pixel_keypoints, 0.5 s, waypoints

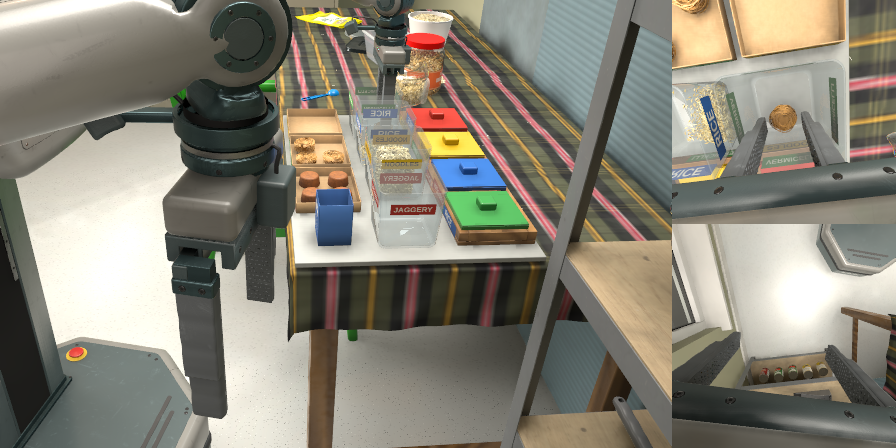R -81 95 530, -4 85 53, 17 -51 84, 128. L 108 -246 1450, -4 85 53, -10 -53 84, 52. Base. Camera 607, 4 -85 -52

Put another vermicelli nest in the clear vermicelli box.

R395484500 L544183433537260438542277435 B500500500
